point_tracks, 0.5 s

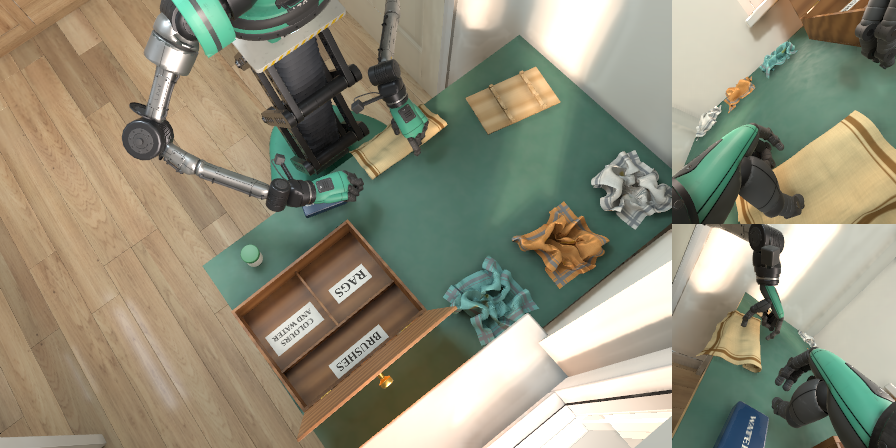R 37 -88 1464, 48 20 86, 83 -44 -36, 16, tips 15 31 124, 24 62 125, 6 62 125, -10 40 66, -22 39 60. L 193 -222 1524, 13 33 93, -59 -73 34, 47, tips 15 -4 123, 16 -88 123, 6 -44 74, -10 -40 66, -22 -39 60. Base. Camera 2203, -12 -33 -93
0: (326.8, 176.9, 1.361)
1: (343.6, 192.4, 1.470)
2: (354.9, 186.1, 1.458)
3: (0.015, 0.031, 0.124)
4: (0.024, 0.062, 0.125)
5: (0.006, 0.062, 0.125)
6: (-0.010, 0.040, 0.066)
7: (-0.022, 0.039, 0.060)
10: (405.5, 119.0, 1.412)
11: (398.3, 133.0, 1.535)
12: (413.8, 149.8, 1.513)
13: (0.015, -0.004, 0.123)
14: (0.016, -0.088, 0.123)
15: (0.006, -0.044, 0.074)
16: (-0.010, -0.040, 0.066)
17: (-0.022, -0.039, 0.060)
base: (0.000, 0.000, 0.000)

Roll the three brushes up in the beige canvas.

0: (326.8, 176.9, 1.361)
1: (343.5, 192.4, 1.471)
2: (355.0, 186.1, 1.458)
5: (0.007, 0.062, 0.125)
7: (-0.021, 0.039, 0.060)
10: (405.6, 121.4, 1.422)
11: (400.0, 136.8, 1.544)
12: (412.2, 150.0, 1.526)
13: (0.016, -0.014, 0.109)
14: (0.016, -0.080, 0.110)
15: (0.006, -0.044, 0.075)
16: (-0.011, -0.040, 0.066)
17: (-0.021, -0.038, 0.060)
